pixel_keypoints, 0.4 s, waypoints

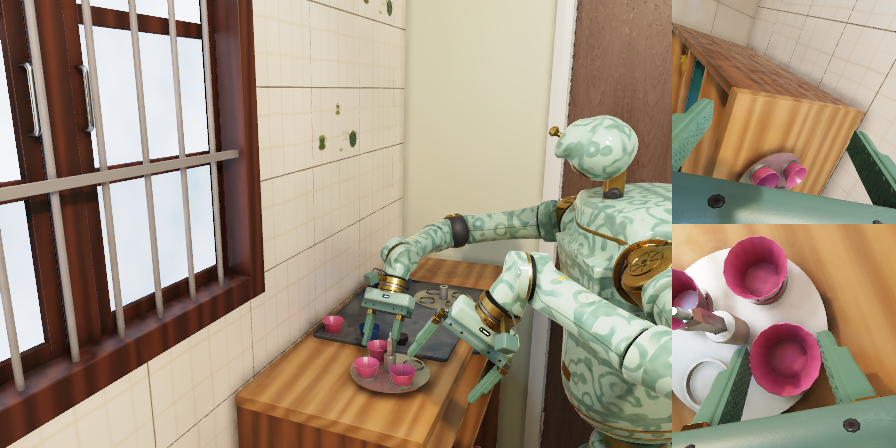R 97 273 1250, -25 94 -23, -86 -11 51, 54. L 177 242 900, -53 77 34, -80 -59 9, 110. Base. Camera 609, -1 -97 -23

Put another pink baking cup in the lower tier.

R554604501555686503528676500 L652640500 B500500500
